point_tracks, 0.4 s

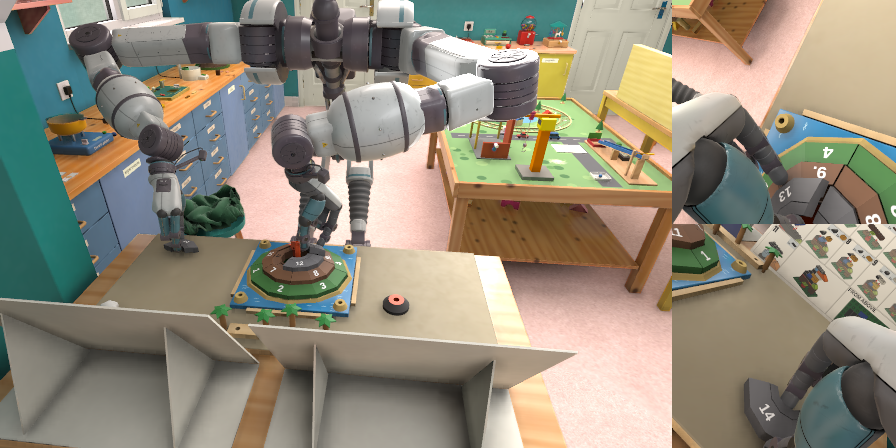R -403 41 1105, 2 90 44, 17 43 -89, 17, tips 21 32 154, 22 85 155, 9 54 93. L -53 41 995, -25 92 30, -63 8 -77, 19, tips 22 -32 153, 22 -87 155, 9 -55 79. Base. Camera 648, 0 -85 -52
0: (168.4, 195.5, 1.052)
1: (178.3, 235.6, 1.122)
2: (176.0, 242.4, 1.089)
3: (0.021, 0.032, 0.154)
4: (0.022, 0.085, 0.155)
5: (0.009, 0.054, 0.093)
10: (324.5, 191.6, 0.959)
11: (306.2, 241.7, 0.980)
12: (317.4, 239.8, 1.010)
13: (0.022, -0.032, 0.153)
14: (0.022, -0.087, 0.155)
15: (0.009, -0.055, 0.079)
base: (0.000, 0.000, 0.000)

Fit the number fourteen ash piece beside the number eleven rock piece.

0: (170.0, 192.3, 1.044)
1: (179.2, 234.7, 1.105)
2: (178.4, 238.2, 1.087)
3: (0.022, 0.046, 0.150)
4: (0.025, 0.072, 0.152)
5: (0.009, 0.054, 0.087)
10: (324.7, 187.4, 0.952)
11: (306.2, 238.3, 0.971)
12: (318.5, 236.1, 1.004)
13: (0.022, -0.027, 0.153)
14: (0.022, -0.086, 0.155)
